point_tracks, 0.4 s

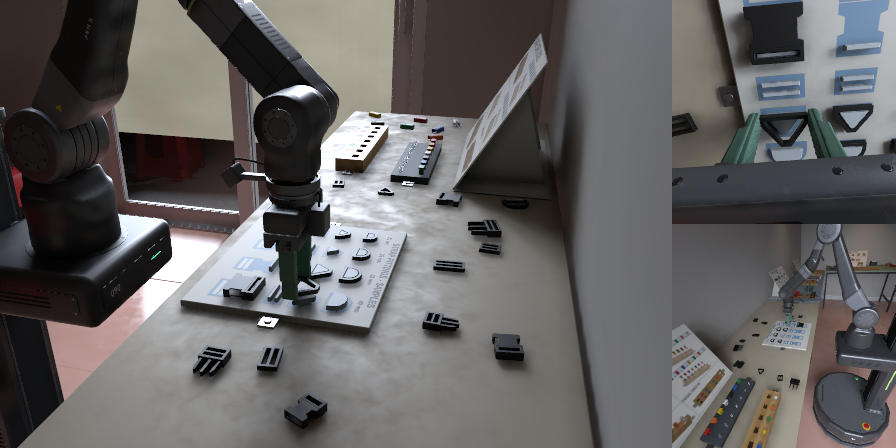R -54 77 851, 0 91 41, 26 -39 88, 48. Base. Camera 457, 0 -91 -41
0: (293.0, 198.2, 0.802)
1: (287.7, 291.4, 0.821)
2: (303.4, 267.9, 0.881)
base: (0.000, 0.000, 0.000)

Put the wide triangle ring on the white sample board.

0: (293.2, 203.2, 0.804)
1: (289.3, 294.0, 0.828)
2: (302.5, 274.0, 0.878)
